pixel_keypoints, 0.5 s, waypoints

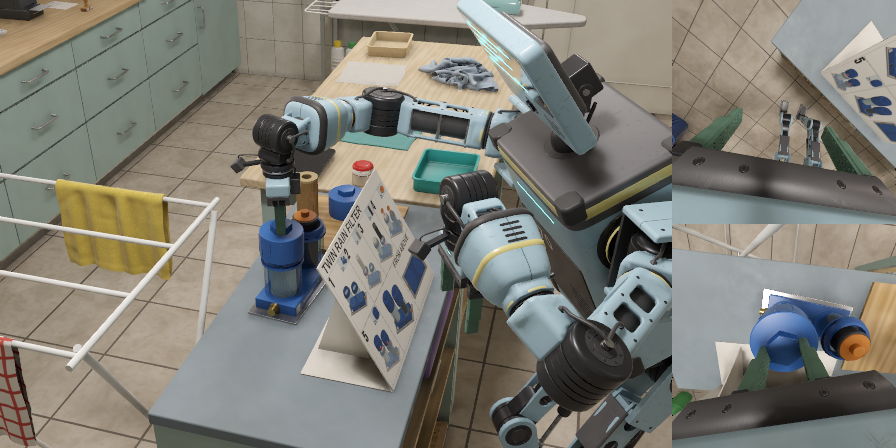R -117 -2 1690, 2 86 51, -4 -51 86, 41. L 205 134 1322, 1 86 51, -21 -50 84, 110. Base. Camera 1876, -1 -86 -51

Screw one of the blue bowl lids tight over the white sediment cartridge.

R442425501442507504447491497 B500500500
